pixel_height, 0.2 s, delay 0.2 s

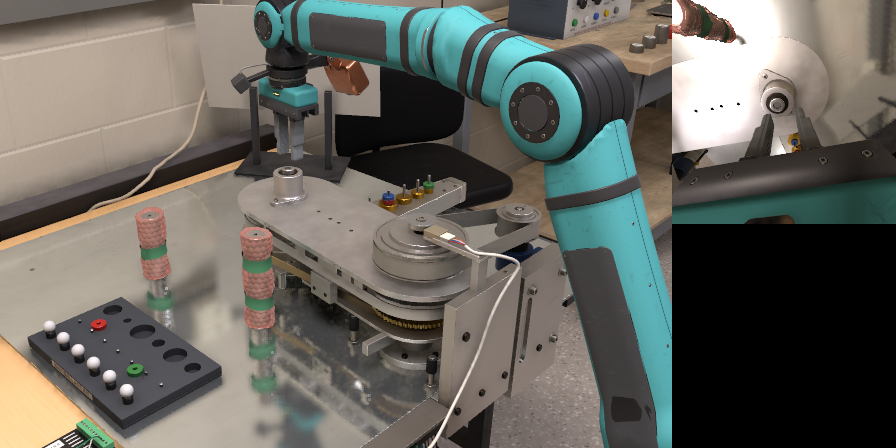R -82 496 1289, 1 100 0, -64 0 77, 31. Base. Camera 730, 0 45 90, 100 0 0

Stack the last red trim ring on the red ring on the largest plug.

R227165235500500500500 B500500500
